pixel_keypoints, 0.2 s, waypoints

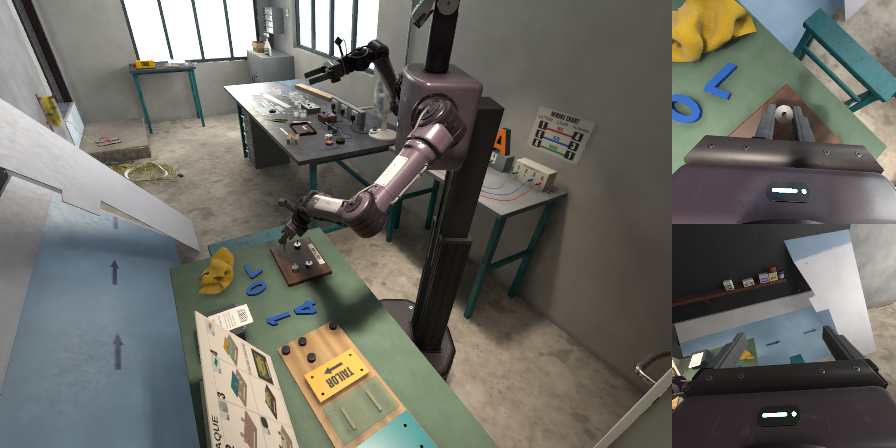R -101 -560 1320, -94 35 -2, -22 -54 81, 110. L -200 55 1308, -55 55 63, 37 -52 77, 24. Base. Camera 878, 2 -82 -57

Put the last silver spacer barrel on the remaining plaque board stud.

R502266500476287500471277500 L462494501449517498445524505 B500500500
